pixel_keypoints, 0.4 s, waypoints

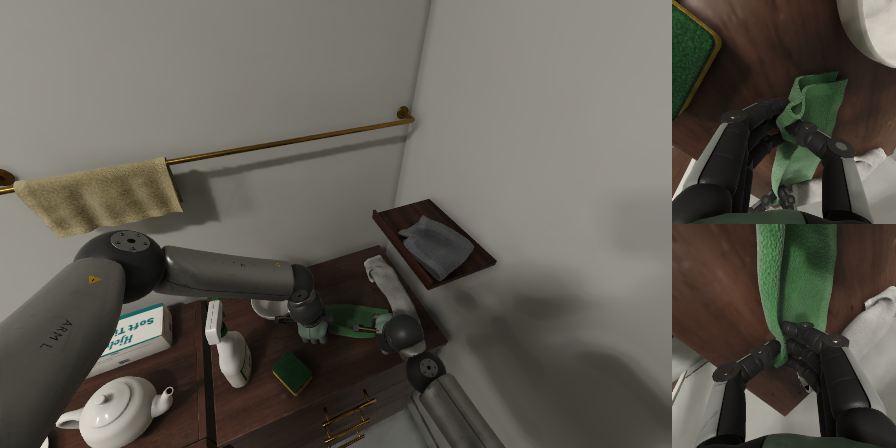R 133 313 791, -4 36 93, 6 -93 36, 4, tips 0 -12 144, 23 5 145, 0 9 147, -23 5 145. L -52 307 796, 7 55 83, 6 -83 55, 3, tips 0 12 143, 23 -3 145, 0 -10 148, -23 -2 145. Base. Head -8 42. Camera 808, 0 -74 -67

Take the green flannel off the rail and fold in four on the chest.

R554662499545666501545657497t500506497i500500499m500493497r500499500 L475642499481654496481661502t500495498i500500499m500509496r500501499
